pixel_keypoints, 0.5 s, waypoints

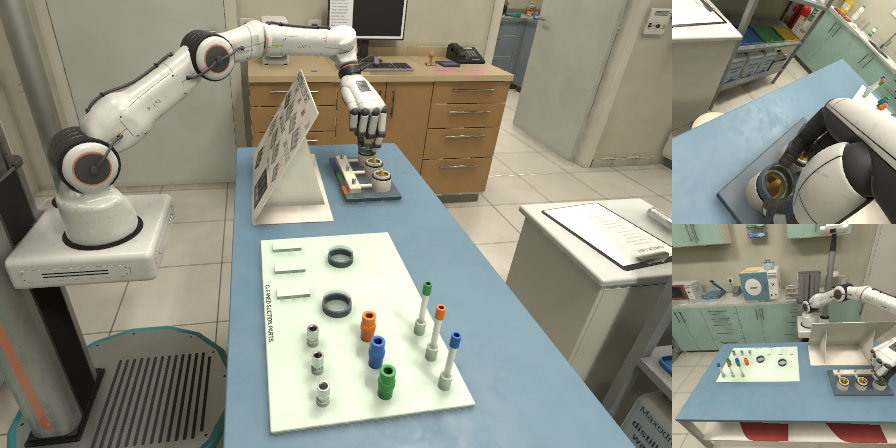R 94 -237 1293, -2 85 52, 49 46 -74, 27, tips 20 33 176, 21 99 178, 9 64 89, -14 61 79, -32 60 72. Base. Camera 541, 4 -85 -52

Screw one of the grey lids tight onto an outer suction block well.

R533319500525374502536383497t500494500i500506500m500500503r500500500l500500502 B500500500
